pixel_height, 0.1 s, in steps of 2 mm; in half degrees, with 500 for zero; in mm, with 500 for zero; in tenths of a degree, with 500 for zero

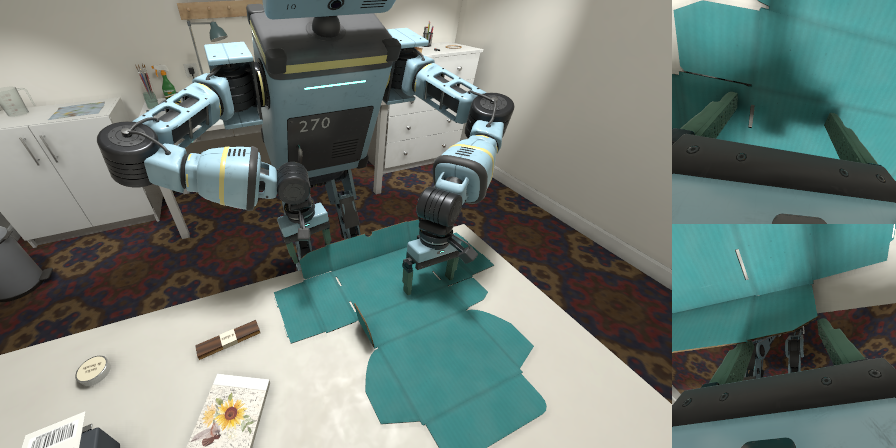R -76 541 581, 11 99 5, -91 12 -39, 81. L 211 576 505, 3 99 -9, -93 0 -37, 110. Base. Camera 1391, -2 62 79, 100 2 0

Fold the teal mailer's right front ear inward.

R292258420499500505529 L426283400500502502500 B500500500
